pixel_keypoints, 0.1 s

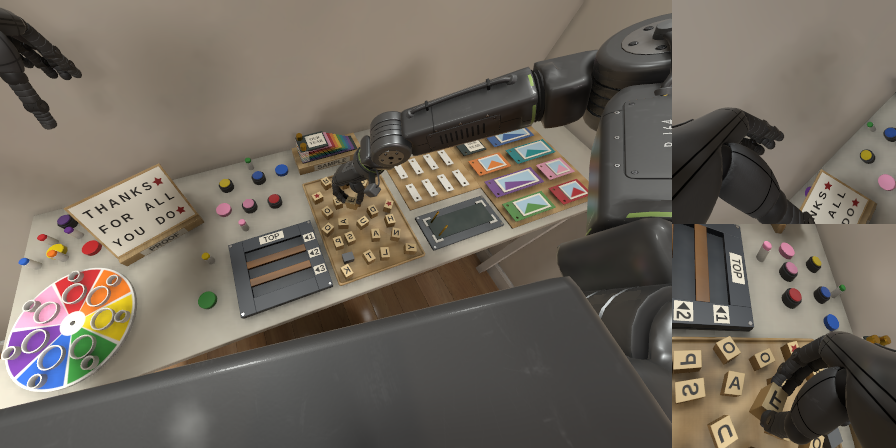R 36 -59 610, 21 55 81, -88 -25 39, 22, tips 13 22 104, 20 56 105, 6 56 105, -8 34 48, -18 34 43. L -346 -163 321, 0 48 88, 22 86 -47, 81, tips 13 10 103, 18 -89 104, 3 -90 105, -11 -90 102, -24 -88 86. Base. Head -13 61. Camera 598, 0 -48 -88

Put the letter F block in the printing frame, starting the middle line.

R495421473512470493501472477t501512497i499494499m499495498r499501500l500501499 L114123499211344500234270500
